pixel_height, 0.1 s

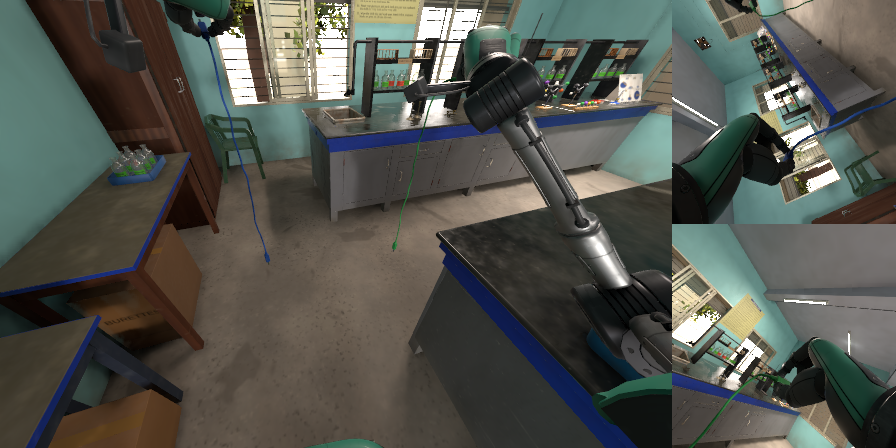R 249 53 522, 28 46 84, 9 -88 46, 0, tips 15 36 124, 17 57 125, 7 45 63, -11 43 56, -22 42 51. L -207 -13 466, -44 34 83, -88 0 -47, 1, tips 15 -35 124, 16 -58 125, 7 -45 64, -10 -42 57, -22 -42 52. Base. Head -8 38. Camera 558, 0 63 77, 100 0 0

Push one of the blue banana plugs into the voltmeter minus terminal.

R462075506500500500501t503515495i501486495m500500500r500500500l501499501 L204028572500500500499t501493498i501507498m500500499r500500500l501500500 B504501500
